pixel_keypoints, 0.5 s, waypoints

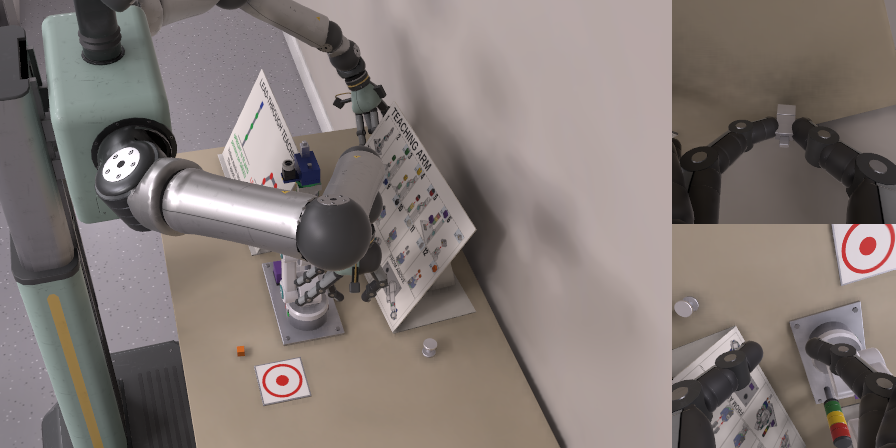R 32 131 1612, -4 71 71, -100 0 -5, 31, tips 0 -25 145, 23 98 133, 0 24 147, -23 101 131. L 127 -233 2216, 46 77 45, 43 -63 65, 7, tips 0 14 143, 23 -88 141, 0 -10 144, -23 -87 141. Base. Camera 1432, 3 -71 -71

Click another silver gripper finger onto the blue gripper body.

R519538500530603500500603500t500500499i500504496m500500500r500503497 L517261450539322448535329451t500470481i500504502m500543467r500508503 B500500500
